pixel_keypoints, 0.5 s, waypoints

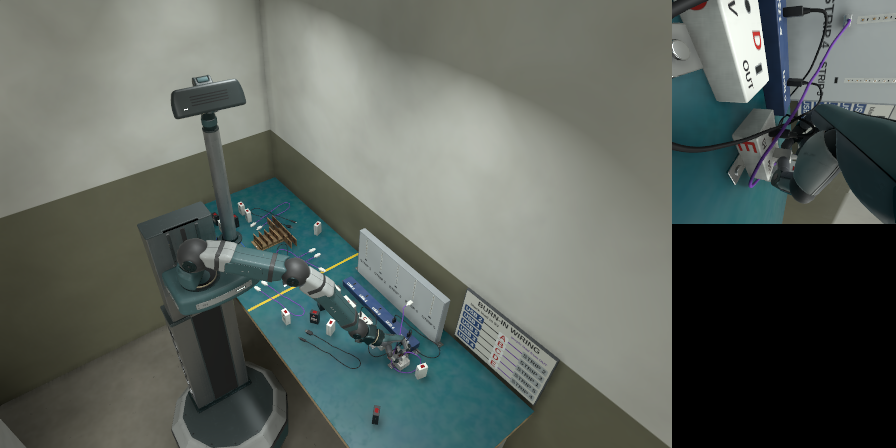R 264 524 1831, 47 88 4, 81 -45 38, 4, tips 14 34 106, 18 60 109, 7 45 63. Base. Camera 1617, 1 -76 -65

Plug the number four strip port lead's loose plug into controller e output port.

R553661500565703501568700499t504513493i503487490m500499505 B500500500
